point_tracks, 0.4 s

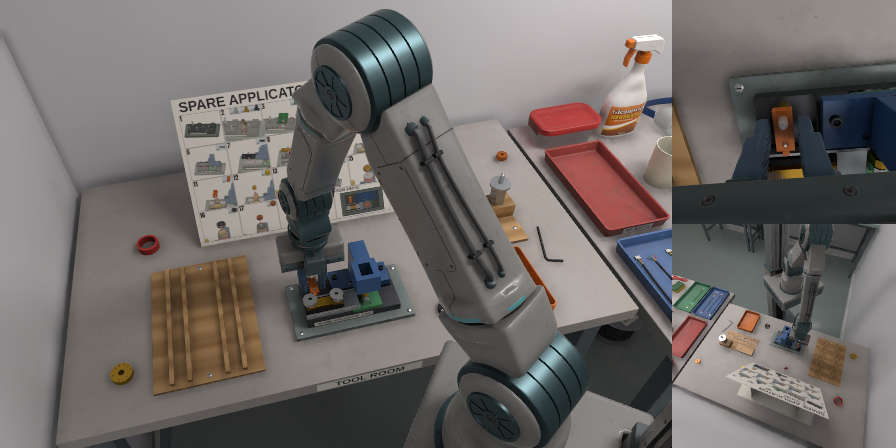R -43 109 1043, 2 69 72, 97 -18 15, 23. Base. Camera 1677, -2 -69 -72
0: (308.4, 238.3, 0.956)
1: (300.6, 284.5, 1.039)
2: (323.1, 279.9, 1.046)
base: (0.000, 0.000, 0.000)

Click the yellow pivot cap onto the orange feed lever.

0: (308.8, 213.5, 0.915)
1: (300.6, 263.2, 0.999)
2: (323.3, 256.6, 1.008)
